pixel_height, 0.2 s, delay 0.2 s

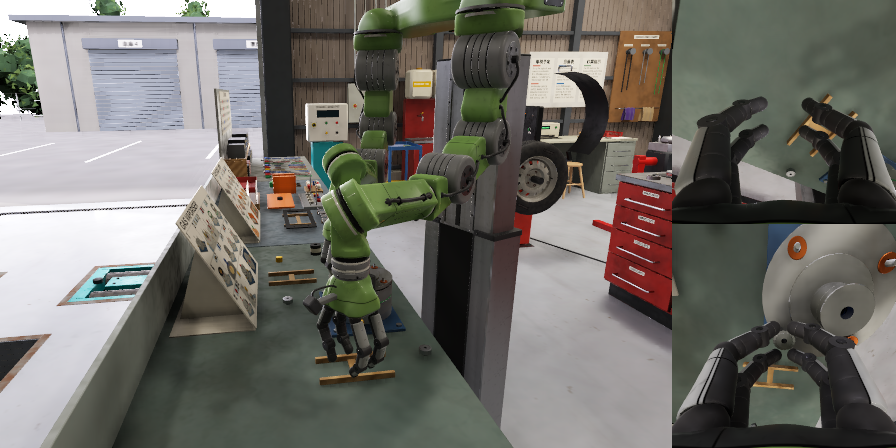R 16 397 951, 0 100 1, 95 -1 31, 6, tips 19 -11 147, 18 11 146, -18 11 146, -18 -11 146. L 21 420 661, 0 100 1, -65 0 76, 37, tips 19 27 146, 18 -26 147, -18 -26 147, -18 27 146. Base. Camera 519, 0 28 96, 100 1 0

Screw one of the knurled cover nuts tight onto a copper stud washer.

R344276121500500500497t499504500i500500500m500497500r500503500 L350356100500500500501t500500500i500499500m500500500r500500500 B500500500
